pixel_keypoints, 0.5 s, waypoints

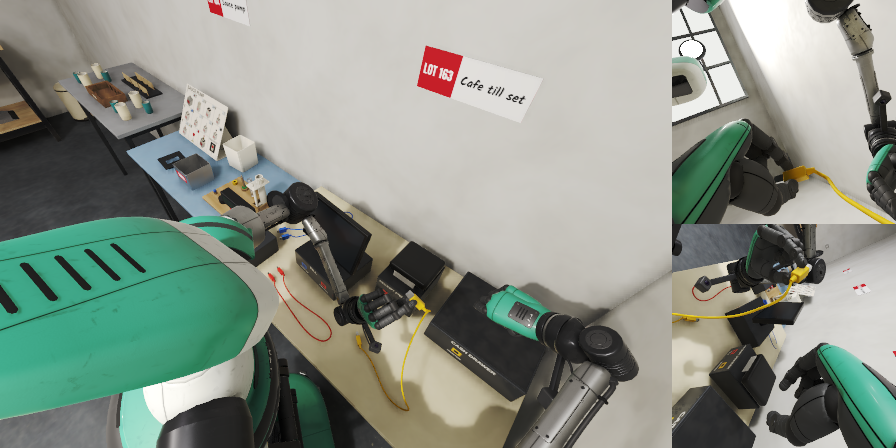R 332 195 642, 18 28 94, -79 -53 30, 15, tips 15 25 124, 15 68 125, 6 44 75, -10 40 66, -22 39 60. L 152 157 608, 77 -50 -38, 38 -11 92, 2, tips 15 -34 124, 18 -57 125, 7 -45 63, -10 -43 56, -22 -42 51. Base. Camera 963, 2 -68 -74

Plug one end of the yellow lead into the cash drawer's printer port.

R616699547608648552589643536t500500500i499501500m500500500r500501500l500499499 L522615571574615617574616628t502490497i499510497m500501501r500500500l501501501 B500500500
